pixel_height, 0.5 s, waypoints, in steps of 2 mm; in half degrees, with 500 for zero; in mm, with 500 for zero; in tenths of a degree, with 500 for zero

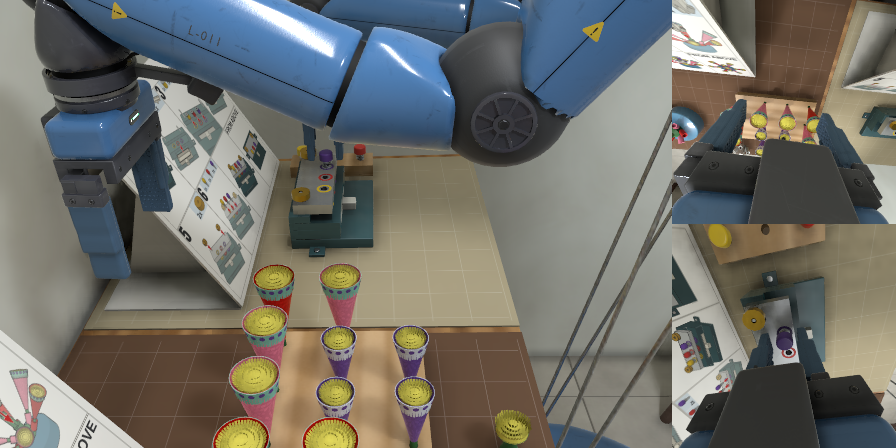R -41 456 913, 0 100 0, 100 0 -5, 34. L -196 303 470, 0 100 0, 12 0 99, 94. Base. Camera 1343, -3 55 84, 100 5 0

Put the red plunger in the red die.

R332128455500500500504 B500500500
